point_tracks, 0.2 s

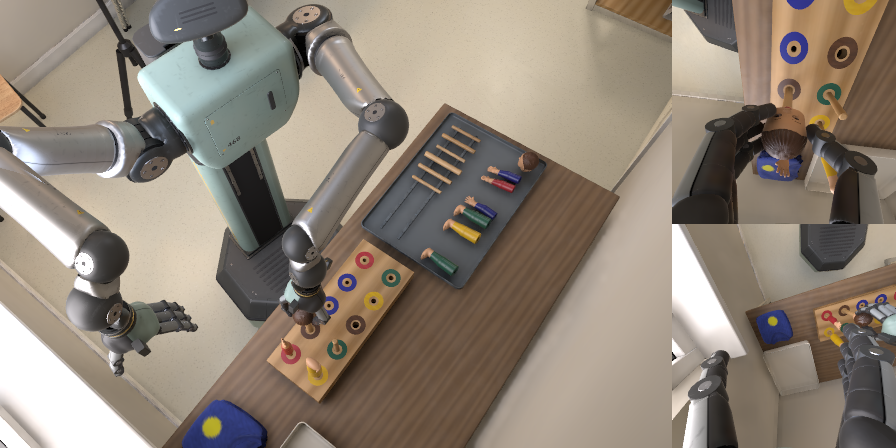R -340 220 1023, 6 43 90, 76 -60 24, 126, tips 0 -75 145, 23 74 147, 0 74 147, -23 74 147. L -73 208 1315, -7 50 86, 80 54 -25, 47, tips 0 34 145, 23 -18 147, 0 -31 147, -23 -26 147. Base. Camera 1454, -6 -44 -90
0: (124.9, 324.6, 0.915)
1: (117.3, 368.2, 1.005)
2: (183.9, 316.8, 1.040)
3: (0.000, -0.075, 0.145)
4: (0.023, 0.074, 0.147)
5: (0.000, 0.074, 0.147)
6: (-0.023, 0.074, 0.147)
10: (305.4, 290.3, 1.212)
11: (315.3, 318.7, 1.306)
12: (293.1, 302.2, 1.323)
13: (0.000, 0.034, 0.145)
14: (0.023, -0.018, 0.147)
15: (0.000, -0.031, 0.147)
16: (-0.023, -0.026, 0.147)
base: (0.000, 0.000, 0.000)

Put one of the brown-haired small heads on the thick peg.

0: (125.0, 324.5, 0.915)
1: (117.3, 368.1, 1.005)
2: (183.9, 316.8, 1.040)
10: (305.4, 290.6, 1.213)
11: (312.9, 317.3, 1.310)
12: (295.5, 304.3, 1.323)
13: (0.000, 0.019, 0.142)
14: (0.023, -0.010, 0.145)
15: (0.000, -0.025, 0.145)
16: (-0.023, -0.016, 0.145)
